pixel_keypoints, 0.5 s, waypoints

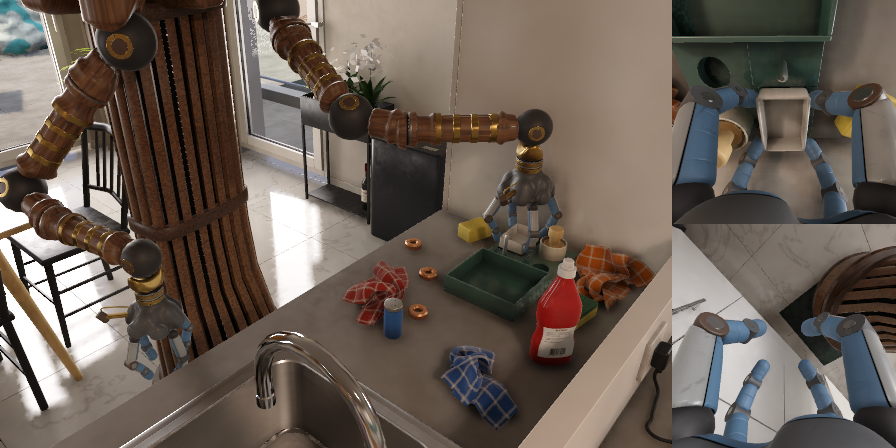R -397 318 1328, 3 88 48, 60 -40 69, 70, tips 0 -45 179, 45 0 179, 0 45 179, -45 0 179. L 459 25 1430, 6 86 52, -100 6 1, 87, tips 0 54 178, 55 -1 178, 2 -53 178, -54 1 178. Base. Camera 1686, -3 -88 -48

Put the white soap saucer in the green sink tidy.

R320642500312722498345686501t500500500i500500500m500500500r500500500 L686454503664519503700515502t501493498i487510497m490510497r513490497 B500500500
